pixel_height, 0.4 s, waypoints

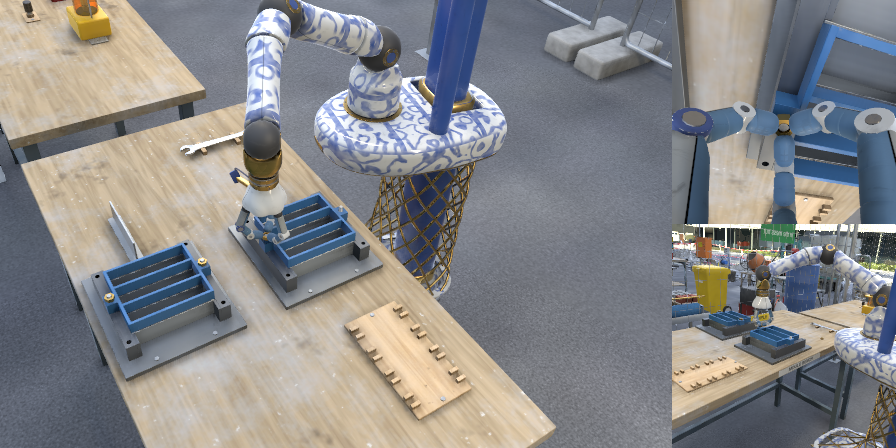R -98 946 975, 1 100 0, 95 -1 30, 11, tips 0 -14 132, 12 7 132, -12 7 132. Base. Camera 1031, 4 68 73, 100 -5 0

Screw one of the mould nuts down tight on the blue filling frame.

R265236083502603500489t500511492i486492488m515490487 B500500500
